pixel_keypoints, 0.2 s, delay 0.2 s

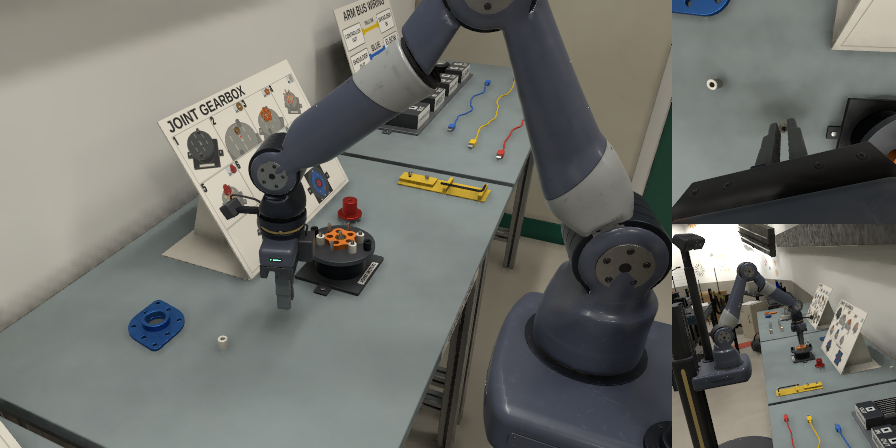R -78 112 878, -1 86 51, 10 -51 85, 13. Base. Camera 584, 0 -86 -51

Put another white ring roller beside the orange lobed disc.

R465427536465536536470523530 B500500500
